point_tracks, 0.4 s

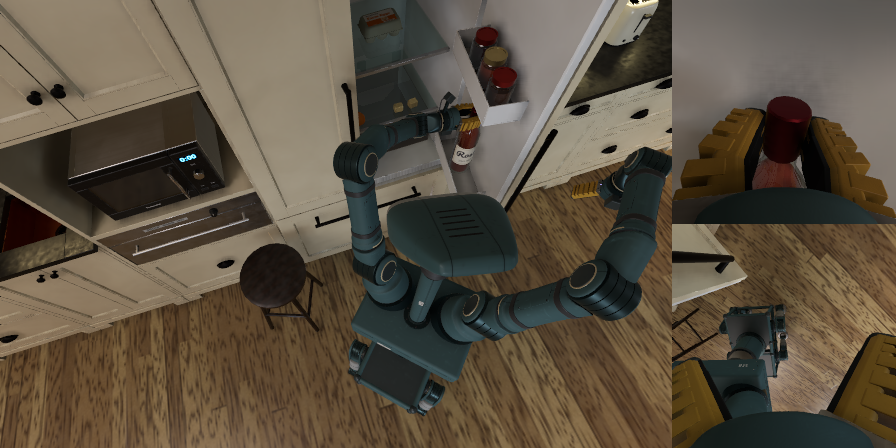R 725 -61 1012, 7 37 93, 91 35 -21, 87. L 447 -351 1180, 98 -19 9, 21 86 -47, 27. Camera 2247, -11 -46 -88
0: (625.1, 180.5, 0.900)
1: (576.1, 194.6, 1.023)
2: (617.1, 207.5, 1.000)
10: (438.0, 120.4, 1.168)
11: (476.2, 119.7, 1.169)
12: (470.6, 109.3, 1.191)

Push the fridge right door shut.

0: (631.7, 197.1, 0.921)
1: (589.6, 204.2, 1.039)
2: (603.2, 207.4, 1.039)
10: (437.7, 108.0, 1.115)
11: (476.4, 104.2, 1.119)
12: (473.3, 98.5, 1.131)
